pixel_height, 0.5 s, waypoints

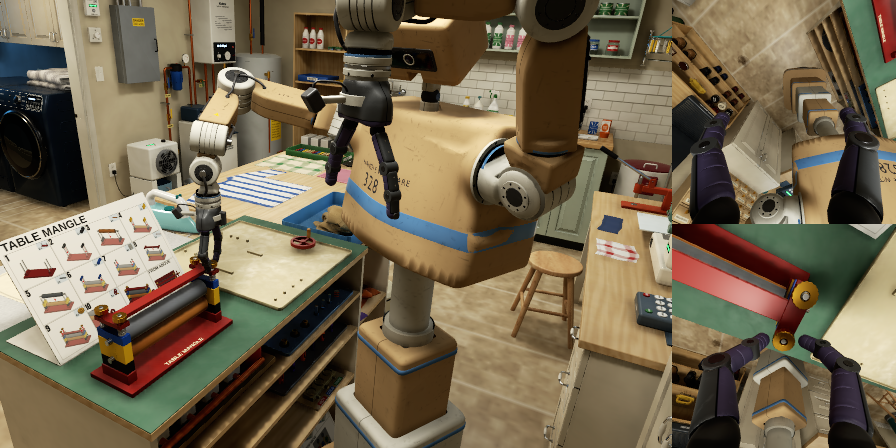R -282 543 1058, 0 100 0, 12 0 99, 34, tips 0 -25 146, 0 25 146. L 41 205 625, 0 100 0, -53 0 85, 126, tips 0 75 146, 0 -74 147. Base. Camera 725, 2 38 93, 100 -4 0

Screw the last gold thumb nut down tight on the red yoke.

R211261182500378500501t500500500i500500500 L359190521500500500500
